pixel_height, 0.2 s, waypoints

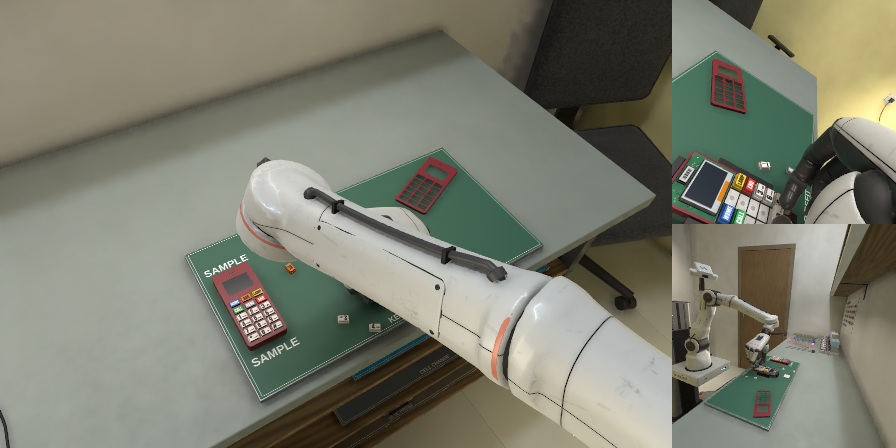R 96 652 429, 6 100 3, 91 -7 40, 0, tips 25 51 155, 26 81 157, 9 63 95, -14 59 85, -30 58 77. Base. Camera 688, 3 77 63, 100 -5 0

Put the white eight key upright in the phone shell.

R380279036500500500502t500498500i500502500m500500500r500500500l500500501
